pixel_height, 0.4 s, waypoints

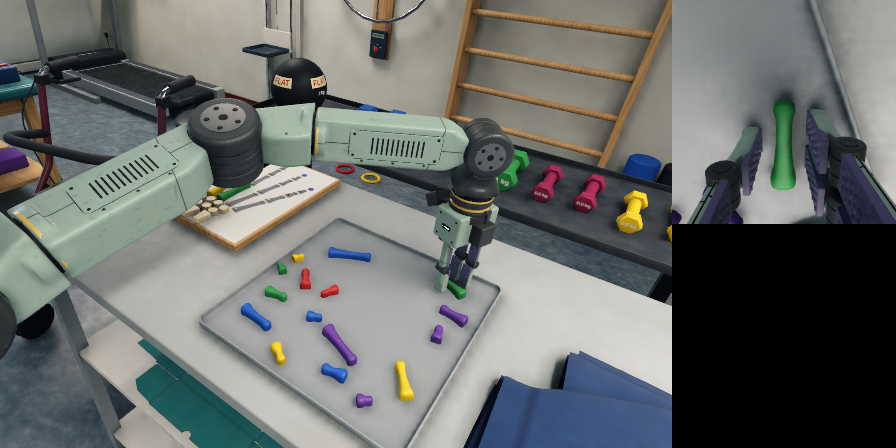R 225 488 576, 0 100 0, 85 0 52, 30. Base. Camera 511, 3 55 83, 100 -5 0

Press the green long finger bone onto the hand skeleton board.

R450277024500500500470 B500500500
